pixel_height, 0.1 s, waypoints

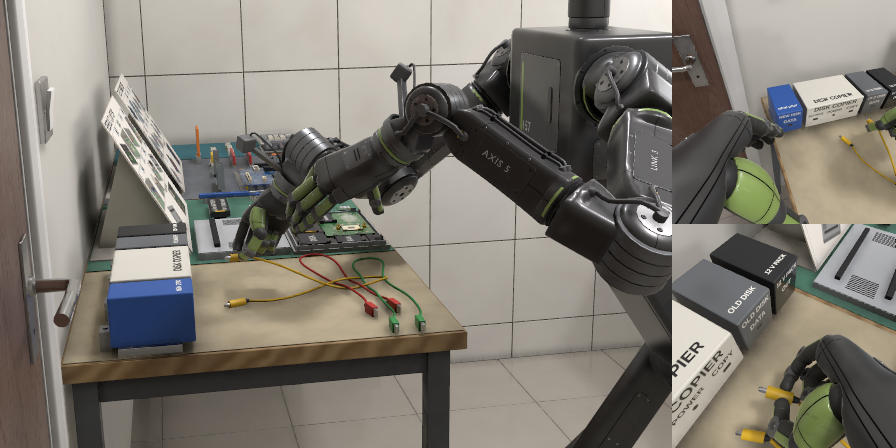R -168 457 1514, -37 83 -41, -37 27 89, 1, tips 18 34 106, 20 56 108, 6 45 62, -10 42 56, -22 42 51. L -6 313 1281, -11 82 57, 98 0 19, 96, tips 15 12 123, 21 -106 124, 4 -106 125, -13 -107 122, -28 -104 102. Base. Camera 515, -1 25 97, 100 2 0

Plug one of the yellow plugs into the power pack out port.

R227249044460529480499t501508496i500493496m500500500r500500500l500500500 L336210202501500500500 B500500500
